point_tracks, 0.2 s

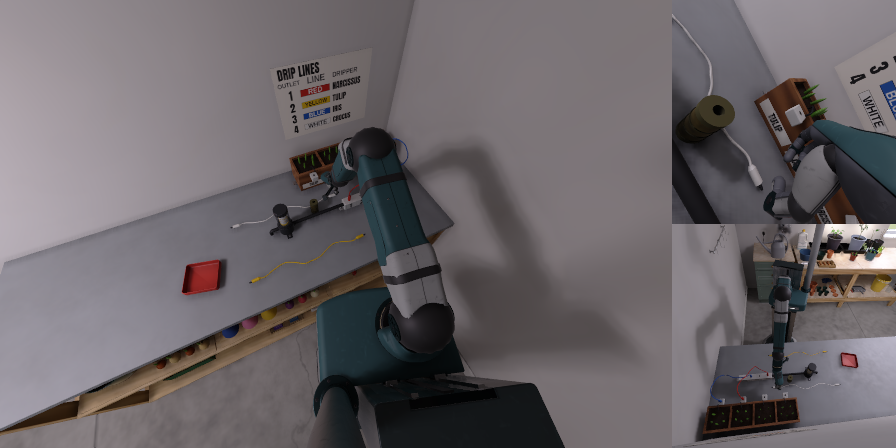R -19 -166 1052, 22 37 91, -58 -69 42, 14, tips 17 26 106, 17 67 108, 6 44 74. Base. Camera 1742, 0 -52 -85
0: (324.3, 173.1, 0.943)
1: (333.0, 189.9, 1.044)
2: (328.9, 185.3, 1.059)
3: (0.017, 0.026, 0.106)
4: (0.017, 0.067, 0.108)
5: (0.006, 0.044, 0.074)
base: (0.000, 0.000, 0.000)

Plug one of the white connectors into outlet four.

0: (324.3, 173.2, 0.944)
1: (333.1, 190.0, 1.045)
2: (328.9, 185.4, 1.059)
5: (0.006, 0.044, 0.073)
